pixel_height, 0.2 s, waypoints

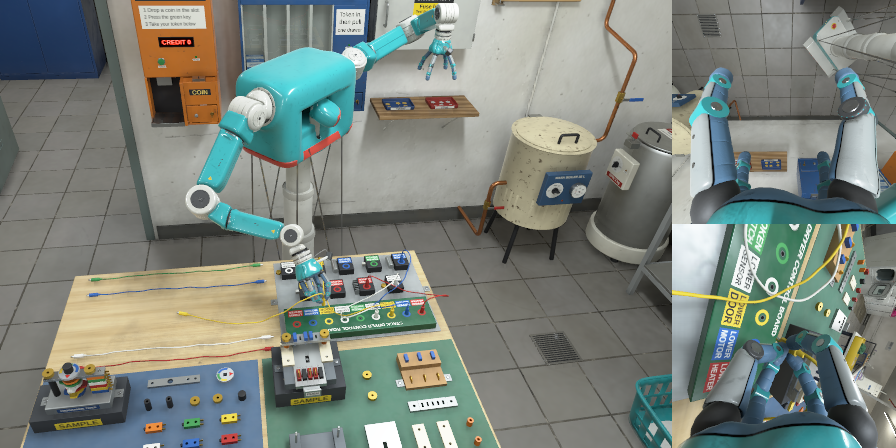R 7 1157 1151, 45 72 -53, -25 -47 -85, 2, tips 0 -2 120, 13 0 121, 0 13 121, -5 0 122. L 414 734 1945, 0 100 0, -59 0 -81, 126, tips 0 73 123, 73 0 123, 0 -73 123, -73 0 123. Base. Camera 1267, 3 60 80, 100 -4 0

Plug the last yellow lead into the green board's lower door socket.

R325308078496498499498t500525475i462500462m500463462r540500452 L436071533 B500500500
